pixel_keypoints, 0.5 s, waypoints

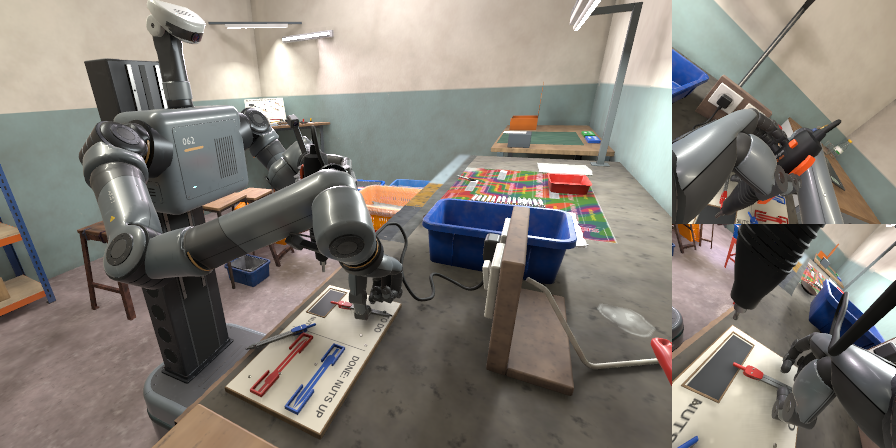R 63 148 590, 5 94 35, 57 -31 76, 10, tips 17 28 107, 26 65 109, 6 44 75, -13 40 67. L -29 -65 564, -29 48 -83, -95 -7 30, 39, tips 18 -16 123, 26 -72 125, 6 -72 124, -14 -42 56. Base. Camera 370, -5 -93 -37

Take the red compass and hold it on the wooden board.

R534534502531635502539622502t500499500i500500500m500500500r500500500 L502404500469438496494440504t503473493i499512497m500513496r500500500 B500500500
